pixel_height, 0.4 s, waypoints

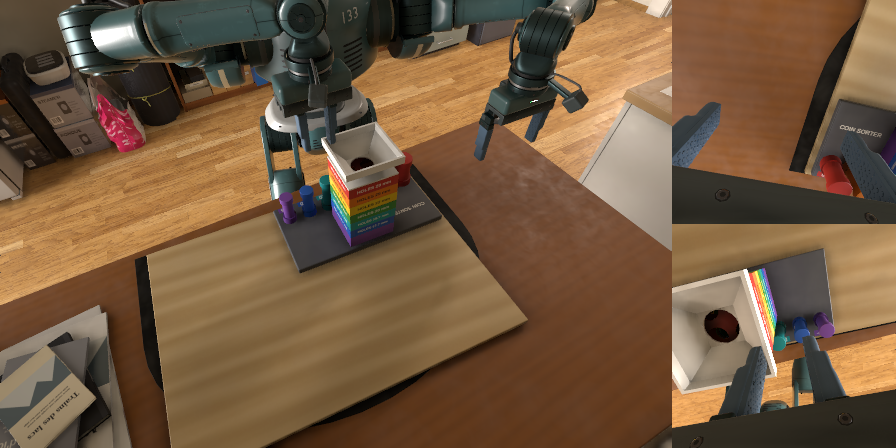R -51 408 522, 0 100 0, -92 0 -39, 34. L 302 487 585, 1 100 -1, -92 0 -40, 109. Base. Camera 683, -4 77 63, 100 5 0

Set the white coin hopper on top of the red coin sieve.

R252161256500500501500 L505143196500500500500 B500500500
